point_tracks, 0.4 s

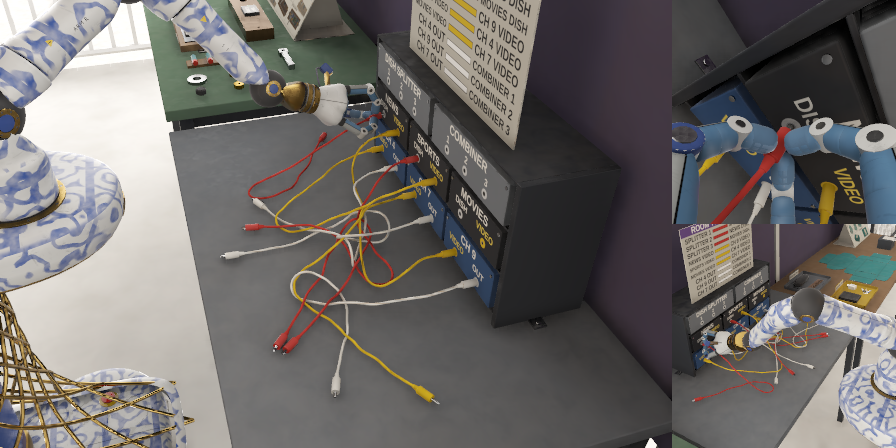R 88 -233 1423, 89 14 44, 43 8 -90, 10, tips 0 -14 132, 9 4 131, -13 6 131. Base. Camera 1628, -1 -80 -60
0: (326.0, 102.2, 1.371)
1: (372.5, 115.0, 1.437)
2: (379.2, 114.1, 1.410)
3: (0.000, -0.014, 0.132)
4: (0.009, 0.004, 0.131)
5: (-0.013, 0.006, 0.131)
base: (0.000, 0.000, 0.000)

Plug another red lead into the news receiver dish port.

0: (325.1, 104.8, 1.376)
1: (375.2, 111.6, 1.430)
2: (379.3, 110.8, 1.411)
3: (0.000, -0.007, 0.127)
4: (0.004, 0.003, 0.127)
5: (-0.005, -0.001, 0.125)
